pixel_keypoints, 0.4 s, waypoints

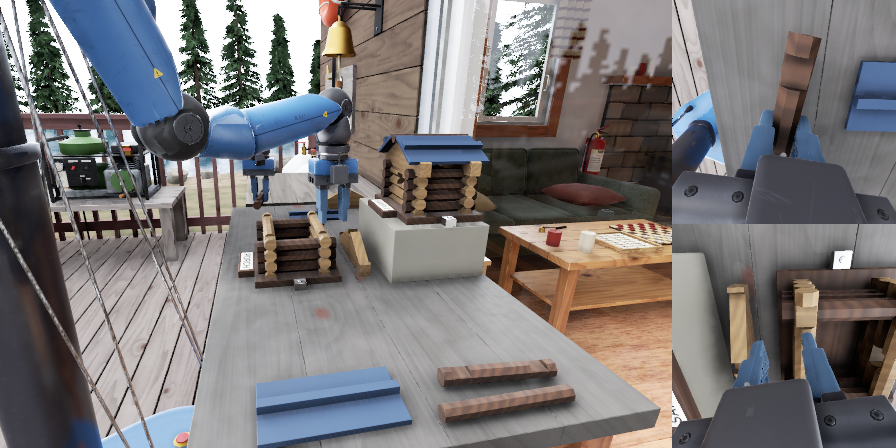R -7 -18 806, -1 95 31, -93 10 -35, 36. L -237 -84 1175, -2 95 32, 100 0 5, 22. Base. Camera 362, 2 -95 -31

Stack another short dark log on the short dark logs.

R532426366542514384522526355 L430390421434452418428451427 B500500500
